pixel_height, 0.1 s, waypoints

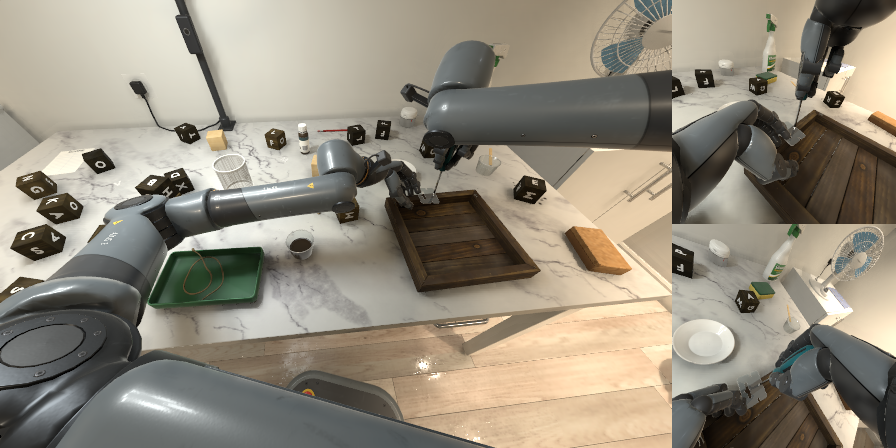R 254 305 446, 1 100 -1, 79 0 61, 1, tips 25 36 122, 25 62 126, 6 45 119, -14 43 56. L 184 374 408, 66 69 -29, -43 3 -90, 34, tips 17 -22 124, 26 -72 125, 6 -72 124, -15 -72 121. Base. Head 13 50. Camera 440, 0 76 65, 100 0 0

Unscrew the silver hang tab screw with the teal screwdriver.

R445164131499457501499t498515494i498484494m500500500r500500500 L409199054497500501501t500501500i500500500r500497502 B500500500 E498500
